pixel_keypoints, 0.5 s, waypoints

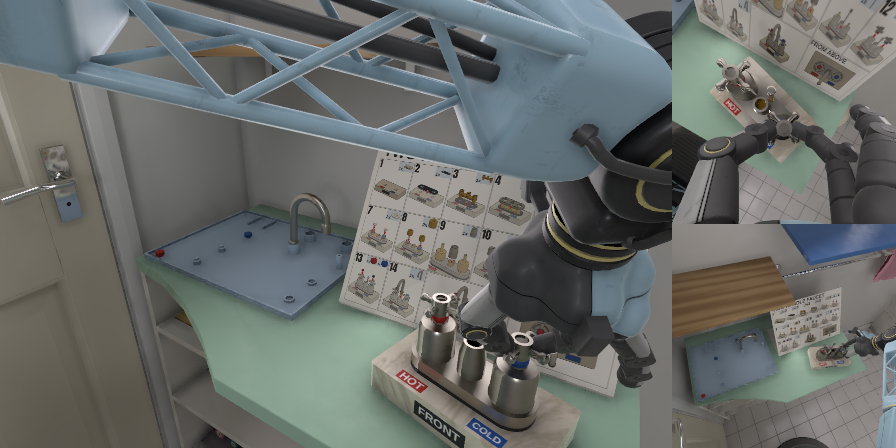R 195 122 426, 10 64 76, 99 -2 -12, 14, tips 0 -20 174, 30 95 176, 0 17 177, -30 95 176. Camera 1250, -1 -92 -40

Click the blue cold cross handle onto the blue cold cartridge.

R725575495677670493698671497t500527488i500500500m500458476r500500500
